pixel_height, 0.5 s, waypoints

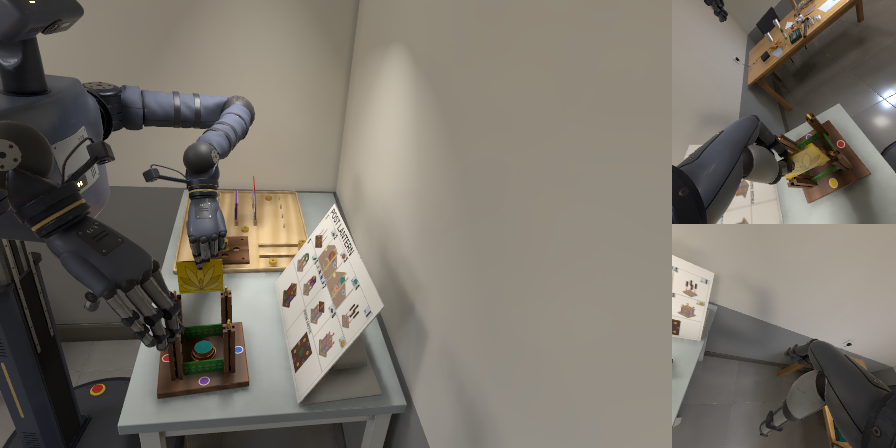R -211 400 417, 0 100 0, 96 0 -27, 96, tips 15 -12 123, 21 106 124, 4 106 125, -13 107 122, -28 104 102. L -231 577 778, 1 100 -1, -28 1 96, 0, tips 15 -37 125, 16 -52 126, 6 -44 69, -10 -41 61, -22 -40 55. Base. Camera 817, 6 50 86, 99 -11 0

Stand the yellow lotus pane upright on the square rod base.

R131314418t500500500 L197264232497497494501t500494498i500500499m500500500r500500500l500500500 B500500500
